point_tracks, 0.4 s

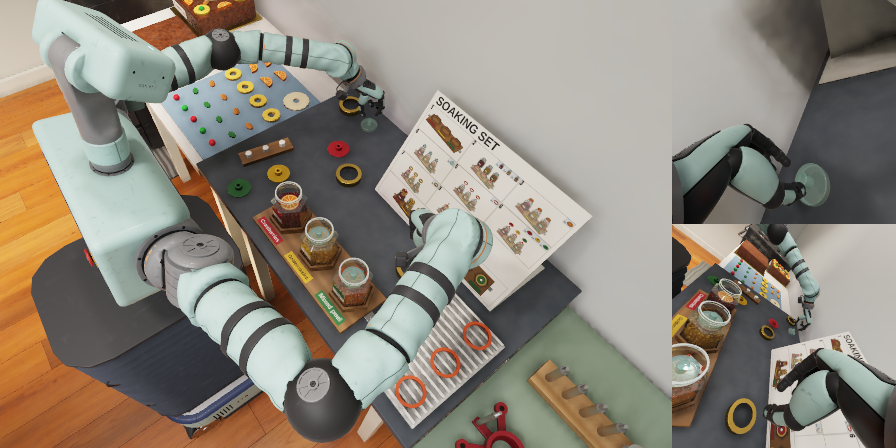R 151 36 803, -2 54 84, -10 -84 53, 11, tips 13 23 105, 13 56 106, 6 37 62. L 100 -320 1215, -3 54 84, -100 7 -7, 14, tips 13 -21 104, 13 -58 105, 5 -36 63. Base. Camera 1745, 2 -54 -84
0: (426.7, 205.7, 0.702)
1: (415.7, 248.7, 0.795)
2: (412.5, 234.7, 0.811)
3: (0.013, 0.023, 0.105)
4: (0.013, 0.056, 0.106)
5: (0.006, 0.037, 0.062)
10: (373.9, 77.8, 1.114)
11: (363.8, 112.4, 1.214)
12: (375.4, 111.9, 1.216)
13: (0.013, -0.021, 0.104)
14: (0.013, -0.058, 0.105)
15: (0.005, -0.036, 0.063)
base: (0.000, 0.000, 0.000)

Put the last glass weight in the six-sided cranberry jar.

0: (426.9, 205.7, 0.702)
1: (415.9, 248.7, 0.795)
2: (412.6, 234.8, 0.811)
3: (0.013, 0.024, 0.104)
4: (0.013, 0.057, 0.106)
10: (373.4, 80.5, 1.122)
11: (363.4, 114.7, 1.222)
12: (374.8, 114.2, 1.224)
13: (0.012, -0.021, 0.105)
14: (0.013, -0.058, 0.106)
